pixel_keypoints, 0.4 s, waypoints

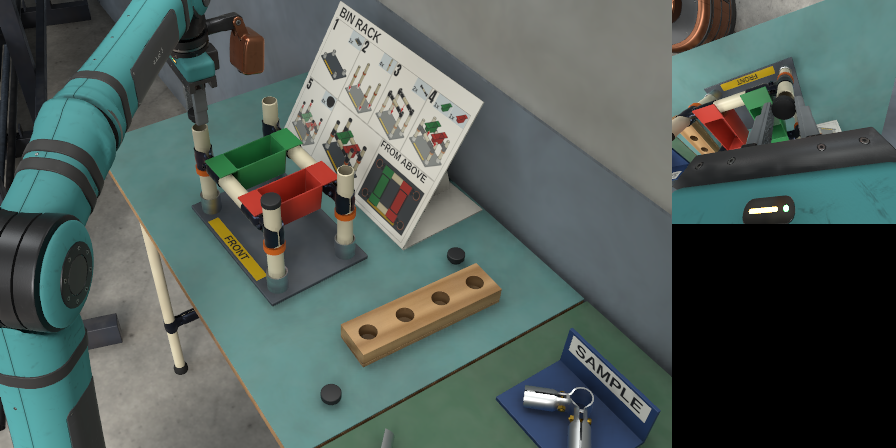R -236 -191 1309, 0 73 69, -49 -60 64, 30. Camera 1798, 0 -72 -69

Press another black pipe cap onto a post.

R353244506364340513360331499
